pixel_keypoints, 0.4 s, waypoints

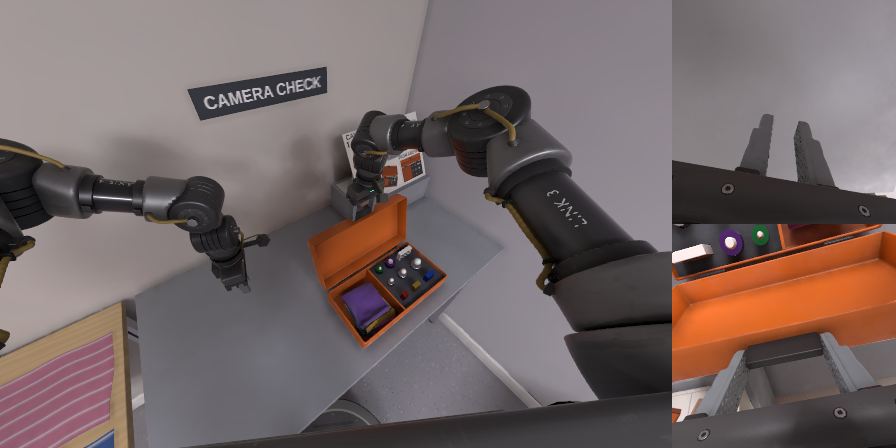R 85 -41 741, -4 65 76, -82 42 -40, 70. L -248 165 613, 0 70 72, 35 67 -65, 22. Base. Head -5 46. Camera 779, 0 -69 -72

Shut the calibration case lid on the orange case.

R531438492535474490516488495 L394550501 B500500500
